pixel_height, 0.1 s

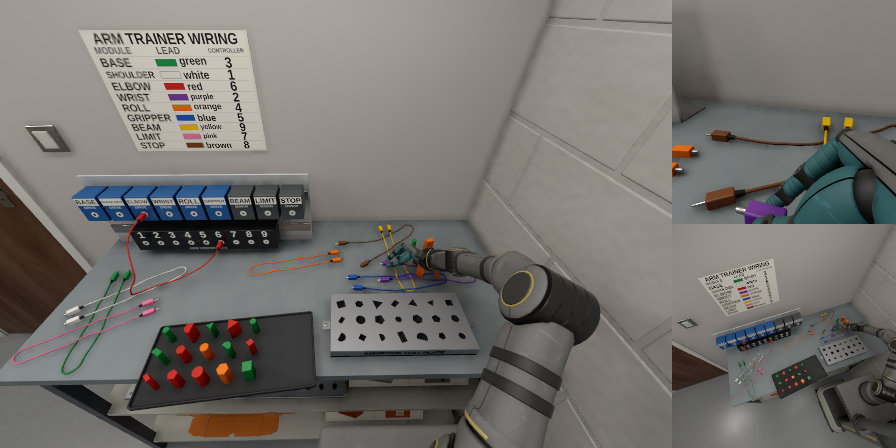R 167 621 570, -74 67 1, 1 0 100, 3, tips 14 27 105, 13 47 106, 6 38 53. Base. Camera 667, 0 63 77, 100 0 0

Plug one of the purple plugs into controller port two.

R391256062500498515497t501520493i504480492m500500500 B500500500
